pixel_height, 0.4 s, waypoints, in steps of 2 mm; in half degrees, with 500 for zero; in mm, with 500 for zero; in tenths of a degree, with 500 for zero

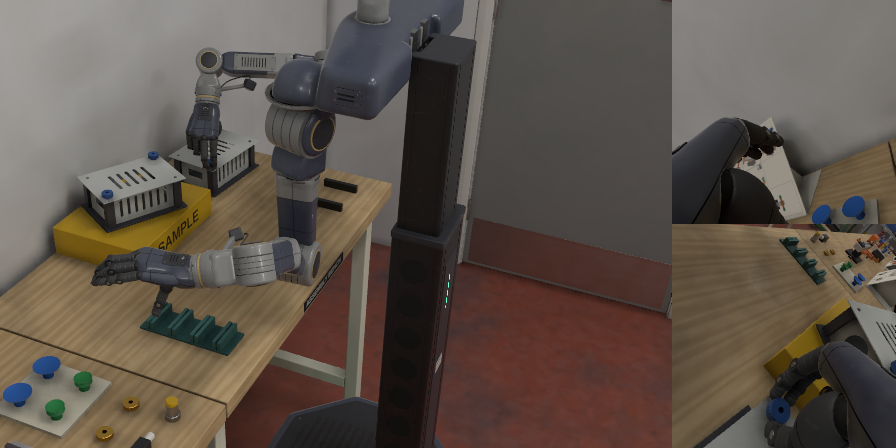R -268 1054 1937, 1 100 0, -6 0 -100, 20, tips 15 30 124, 24 63 126, 6 66 125, -10 40 66, -21 39 60. L -322 934 1233, -64 77 4, 77 64 -4, 96, tips 15 12 123, 21 -106 124, 4 -106 125, -13 -107 122, -28 -104 102. Base. Camera 2009, 2 54 84, 100 -4 0

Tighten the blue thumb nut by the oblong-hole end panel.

R212160477501598499483t501507498i499496498m500496498r500500495l501501495 L129290538502501499500 B500500500
